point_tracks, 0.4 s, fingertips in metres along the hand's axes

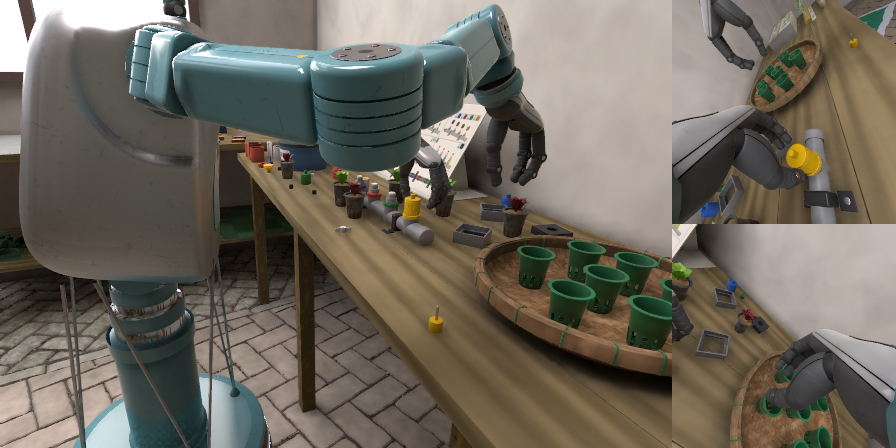R 278 -76 640, -1 94 34, 93 -12 34, 30, tips 15 24 125, 24 69 125, 6 69 125. L 176 -51 830, 1 94 34, -76 -21 61, 43, tips 15 -17 125, 24 -74 126, 6 -75 126. Base. Camera 1078, 1 -94 -34
0: (520.2, 97.6, 0.599)
1: (495.5, 176.8, 0.632)
2: (519.7, 174.4, 0.649)
3 thumb: (0.015, 0.024, 0.125)
4 index: (0.024, 0.069, 0.125)
5 middle: (0.006, 0.069, 0.125)
10: (422.8, 140.3, 0.789)
11: (406.2, 195.8, 0.849)
12: (432.9, 201.1, 0.811)
13 thumb: (0.015, -0.017, 0.125)
14 index: (0.024, -0.074, 0.126)
15 middle: (0.006, -0.075, 0.126)
base: (0.000, 0.000, 0.000)

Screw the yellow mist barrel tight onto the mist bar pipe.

0: (520.3, 97.6, 0.599)
1: (495.6, 176.8, 0.632)
2: (519.7, 174.5, 0.649)
5 middle: (0.006, 0.068, 0.125)
10: (428.6, 140.0, 0.793)
11: (410.8, 196.4, 0.845)
12: (439.4, 199.2, 0.823)
13 thumb: (0.015, -0.020, 0.125)
14 index: (0.023, -0.075, 0.125)
